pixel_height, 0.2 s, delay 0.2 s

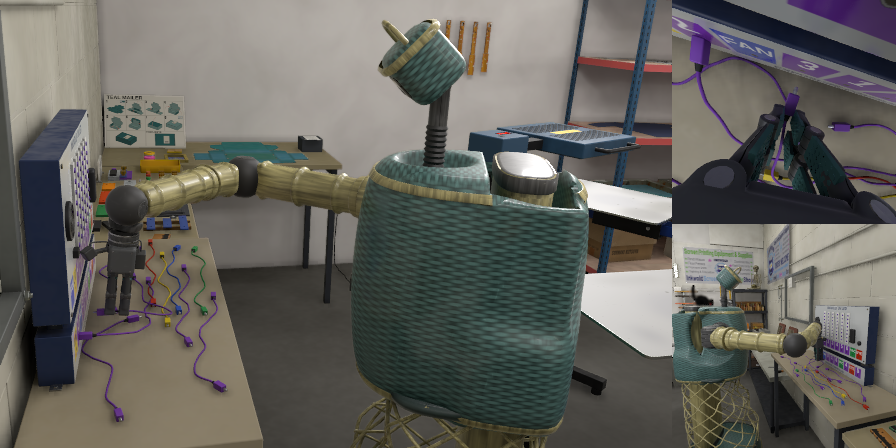R -449 635 1355, -12 99 -3, -26 0 97, 12. Base. Camera 694, 2 30 95, 100 -5 0

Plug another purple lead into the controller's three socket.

R108305059499500500488 B500500500
